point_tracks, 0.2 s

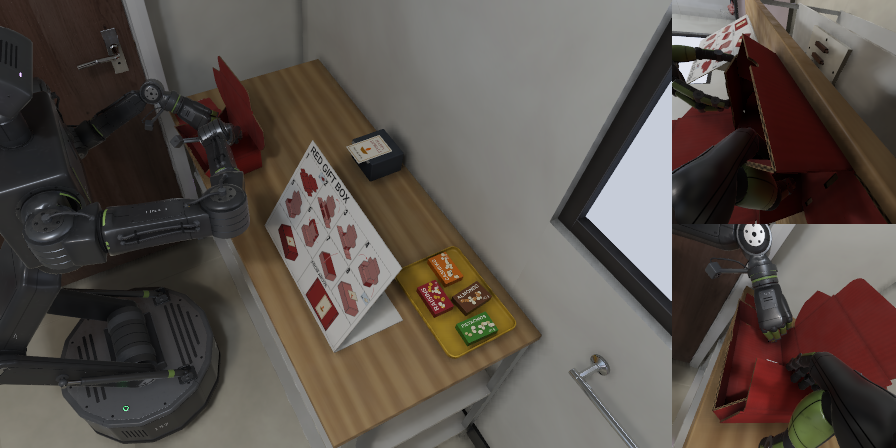R -310 -198 1520, 5 53 85, -11 -84 53, 88, tips 15 1 125, 21 110 122, 4 98 125, -12 93 121, -28 94 107. L -371 -307 1691, 56 3 83, -64 -62 45, 0, tips 16 -42 124, 16 -54 125, 7 -45 62, -10 -43 56, -22 -42 51. Base. Camera 1188, 3 -61 -79
0: (215.4, 124.4, 1.418)
1: (225.7, 168.3, 1.491)
2: (225.7, 139.0, 1.548)
3: (0.015, 0.001, 0.125)
4: (0.021, 0.110, 0.122)
5: (0.004, 0.098, 0.125)
6: (-0.012, 0.093, 0.121)
7: (-0.028, 0.094, 0.107)
10: (187.5, 118.6, 1.592)
11: (215.7, 124.2, 1.696)
12: (219.1, 127.6, 1.687)
13: (0.016, -0.042, 0.124)
14: (0.016, -0.054, 0.125)
15: (0.007, -0.045, 0.062)
16: (-0.010, -0.043, 0.056)
17: (-0.022, -0.042, 0.051)
base: (0.000, 0.000, 0.000)

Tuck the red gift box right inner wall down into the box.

0: (207.2, 130.2, 1.411)
1: (214.4, 171.1, 1.493)
2: (222.3, 143.3, 1.538)
4: (0.021, 0.093, 0.126)
5: (0.005, 0.090, 0.125)
7: (-0.027, 0.095, 0.107)
10: (188.3, 119.7, 1.594)
11: (216.3, 125.6, 1.698)
12: (219.7, 129.0, 1.689)
13: (0.013, -0.068, 0.111)
14: (0.022, -0.025, 0.109)
15: (0.007, -0.045, 0.063)
base: (0.000, 0.000, -0.001)
